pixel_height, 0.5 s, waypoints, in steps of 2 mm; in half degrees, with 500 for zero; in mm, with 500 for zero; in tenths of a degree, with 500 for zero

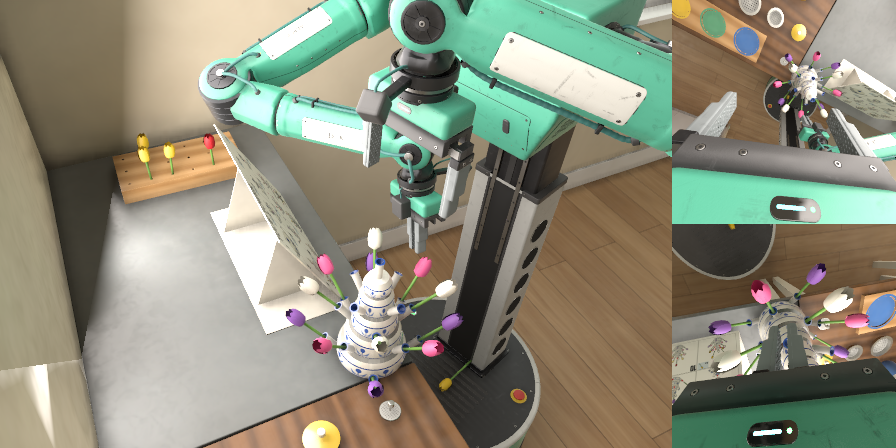R 171 813 807, 10 98 -18, 47 -21 -86, 9. L 93 443 545, -1 100 0, -68 -1 73, 110. Base. Camera 1862, 1 69 73, 100 -2 0

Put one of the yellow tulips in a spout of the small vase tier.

R416243524500500500491 L407179709500500500500 B499500500
